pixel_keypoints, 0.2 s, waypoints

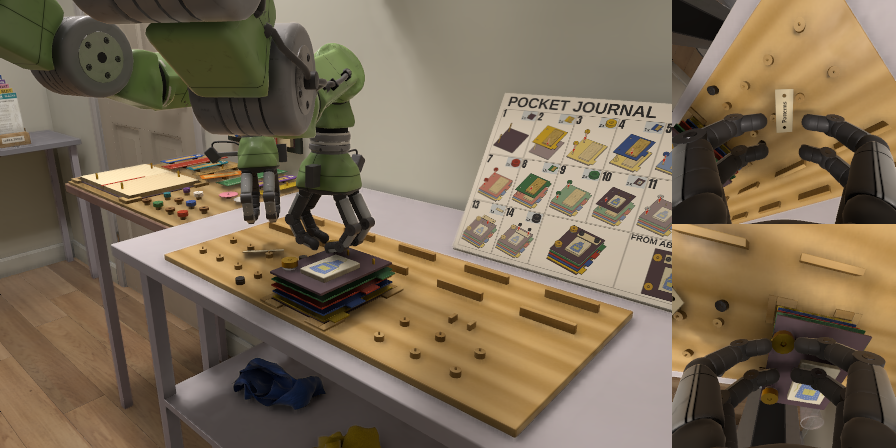R -12 38 854, -2 97 26, 85 15 -50, 21, tips 18 -19 131, 18 18 131, -18 14 131, -18 -13 131. L -126 -2 981, 6 99 13, -3 -13 99, 33, tips 19 25 131, 18 -25 131, -18 -24 131, -18 24 130. Base. Camera 1183, -2 -94 -33

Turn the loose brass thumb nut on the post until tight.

R492420502484533500495539506t500504498i500493497m500496497r500504497 L422394500t500500500i500500500m500500500r500500500 B500500500
